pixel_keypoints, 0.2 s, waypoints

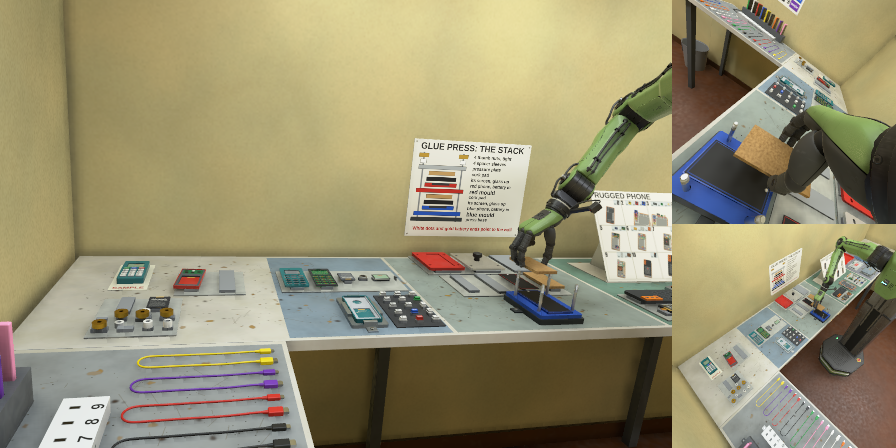R 508 97 1306, -8 98 20, -97 -3 -25, 54, tips 15 12 124, 24 81 126, 6 82 125, -10 41 58. Base. Camera 478, 7 -97 -23

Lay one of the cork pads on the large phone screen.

R712492484715560482694560485t500507500i500496500m500496499r500500500 B500500500
